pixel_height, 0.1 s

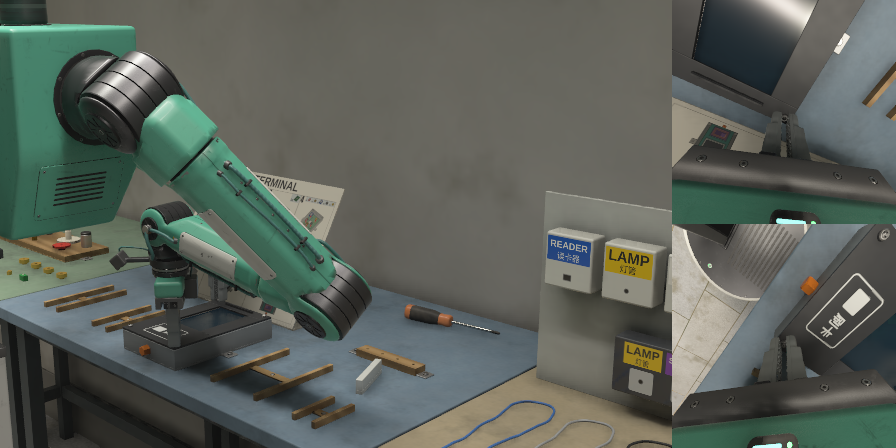R -287 581 1552, 1 100 1, -8 -1 100, 7. L -239 581 1802, -1 100 1, -89 -1 46, 7. Base. Camera 638, 0 23 97, 100 0 0

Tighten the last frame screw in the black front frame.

R174339055499500500493 L218293057500500500493 B500500500
